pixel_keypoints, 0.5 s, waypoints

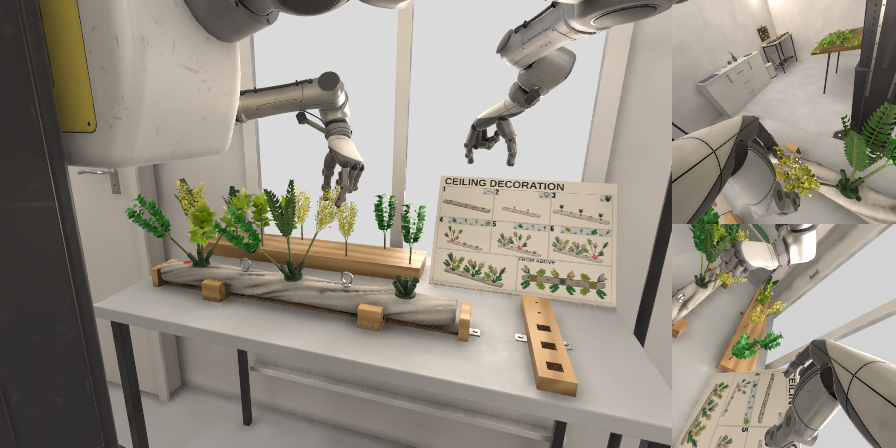R 367 -153 941, 16 87 46, -77 -18 61, 51, tips 11 5 134, 16 96 135, 7 47 80, -11 43 71. L -6 -58 911, -23 95 20, -55 -30 78, 27, tips 13 -18 134, 16 -73 135, 7 -48 70, -11 -45 63. Base. Camera 397, 0 -96 -27

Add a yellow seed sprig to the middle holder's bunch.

R652328500665405502638401498t500500500i500500500m500500500r500500499 L506392501490466495498472507t498495499i500504499m500500501r500500500 B500500500
